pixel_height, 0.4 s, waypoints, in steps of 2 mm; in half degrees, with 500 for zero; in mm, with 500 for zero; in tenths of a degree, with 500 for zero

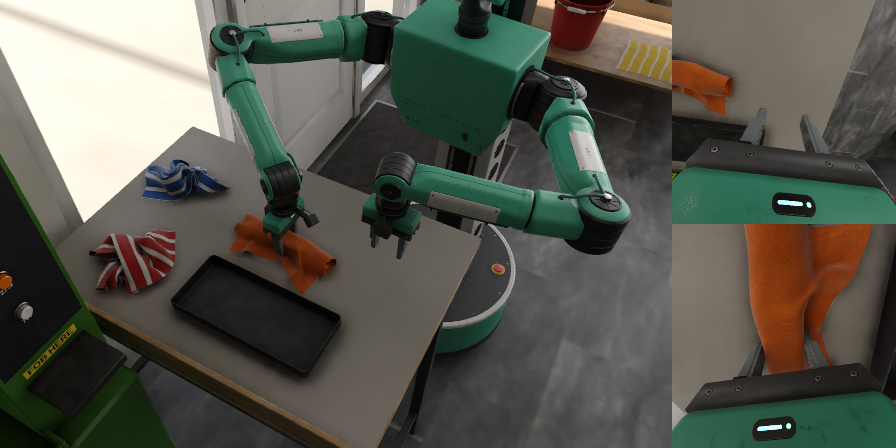R -123 1126 944, -1 100 0, -50 0 -86, 52. L 112 981 807, 0 100 0, 86 0 -50, 50. Base. Camera 1941, 0 75 66, 100 0 0

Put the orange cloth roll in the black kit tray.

R285240408500500500493 B500500500
